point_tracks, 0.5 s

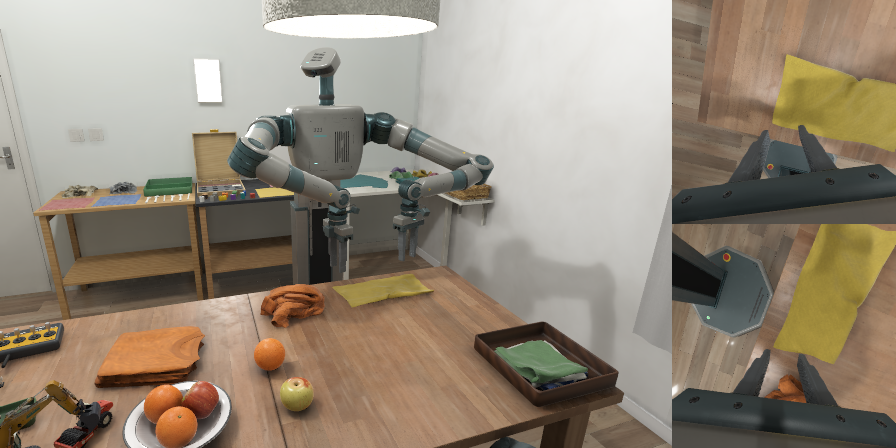R 7 152 1491, 1 94 33, 53 28 -80, 50. L 276 122 1596, 1 95 30, -76 20 -62, 53. Base. Camera 712, 0 -95 -32
0: (336.7, 233.9, 1.451)
1: (331.8, 261.4, 1.519)
2: (342.1, 268.4, 1.463)
10: (407.7, 225.1, 1.560)
11: (400.0, 256.9, 1.573)
12: (412.3, 252.2, 1.618)
base: (0.000, 0.000, 0.000)

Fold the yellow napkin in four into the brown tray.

0: (351.7, 240.3, 1.391)
1: (343.7, 269.0, 1.455)
2: (360.3, 274.5, 1.416)
10: (401.9, 225.6, 1.556)
11: (394.9, 257.8, 1.566)
12: (408.1, 253.5, 1.609)
